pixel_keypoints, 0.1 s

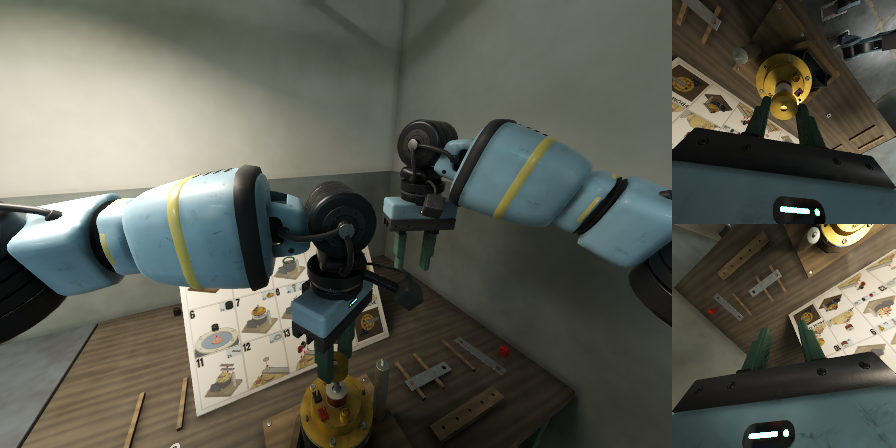R 140 72 442, -1 94 35, -100 3 -9, 38. L -1 188 331, -1 94 34, -58 27 -77, 36. Base. Camera 470, 0 -94 -34

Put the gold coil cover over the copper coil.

R581462499588556500558557500 L500597508488725516509687501 B500500500
